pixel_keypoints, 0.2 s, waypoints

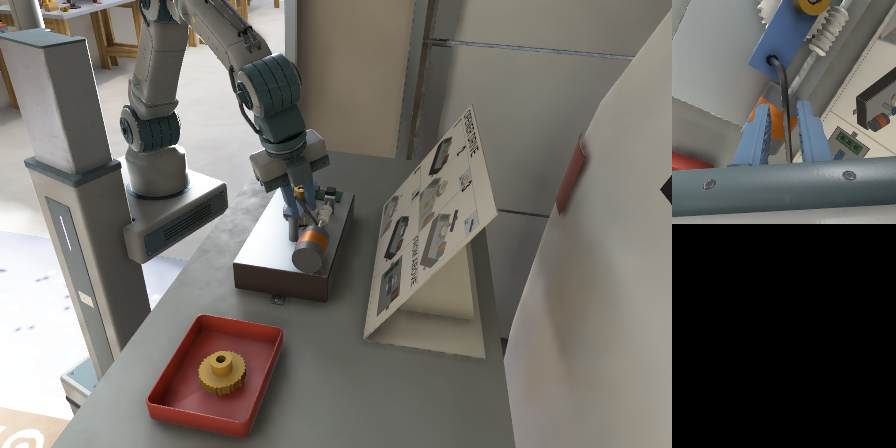R -57 -30 799, 15 71 69, 87 -43 25, 21. Base. Camera 573, 5 -83 -55

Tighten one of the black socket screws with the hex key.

R466380509456477496477468503 B500500500
